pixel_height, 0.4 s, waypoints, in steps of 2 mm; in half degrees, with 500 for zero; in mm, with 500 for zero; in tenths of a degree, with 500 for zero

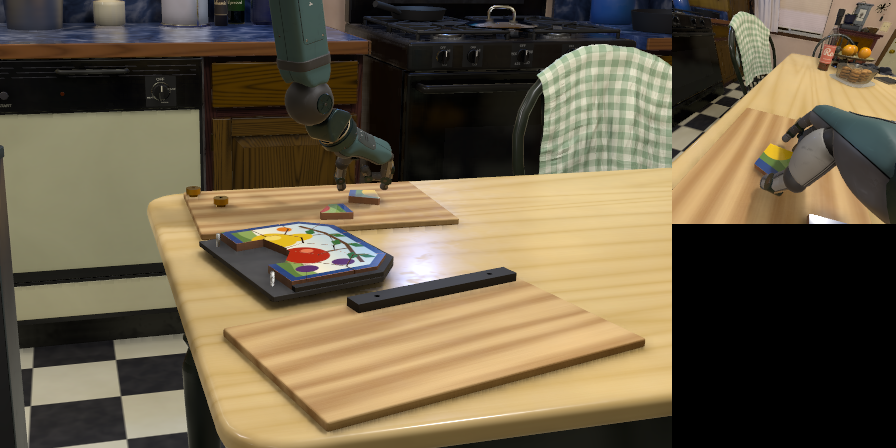R 57 410 1580, -8 85 53, 99 0 15, 40, tips 15 9 125, 15 84 126, 6 44 74. Base. Camera 1198, 1 29 96, 100 -2 0

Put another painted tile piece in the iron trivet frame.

R363192386501500500496t501503500i500498500m500500500 B500500500
